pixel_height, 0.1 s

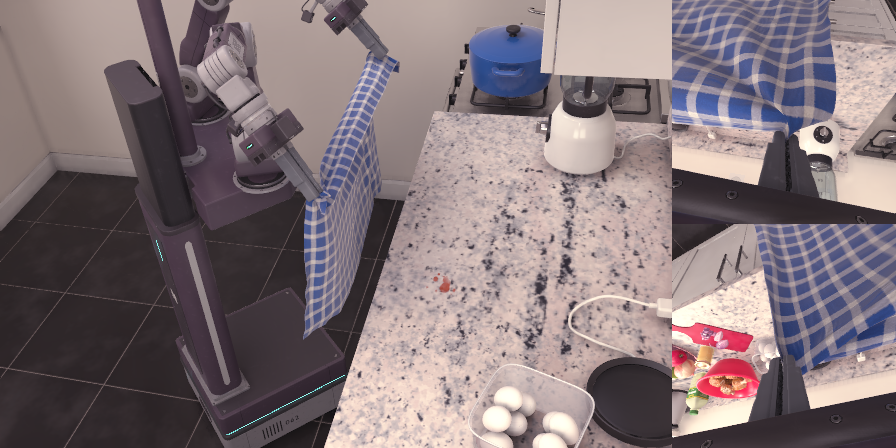R -118 796 1090, 52 77 -38, 49 9 87, 2. L 28 801 1624, 60 75 -27, 41 0 91, 2. Camera 1139, -6 62 78, 100 10 0

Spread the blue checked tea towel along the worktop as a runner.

R317201319489506514501 L382062309501500500498
